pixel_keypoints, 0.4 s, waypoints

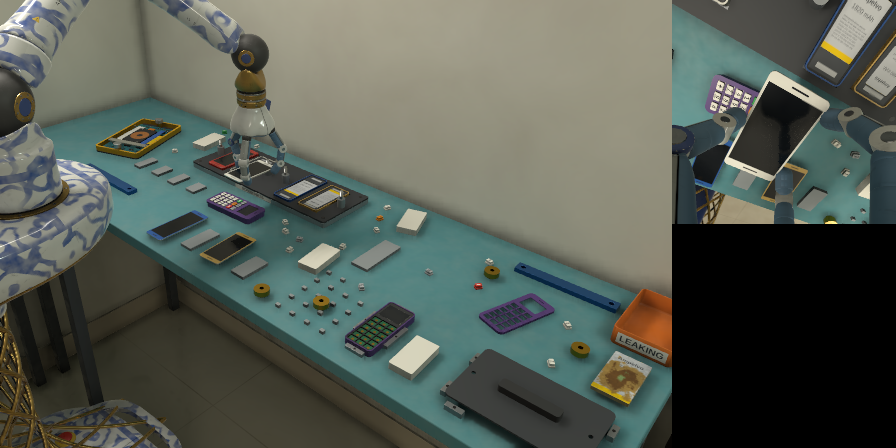R -176 -116 1389, -3 86 51, 74 36 -56, 72, tips 0 -45 147, 38 22 146, -37 22 147. Base. Camera 1516, 2 -86 -51

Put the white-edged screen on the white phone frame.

R418308594409373586430387595t500505499i499498500m500498500 B500500500
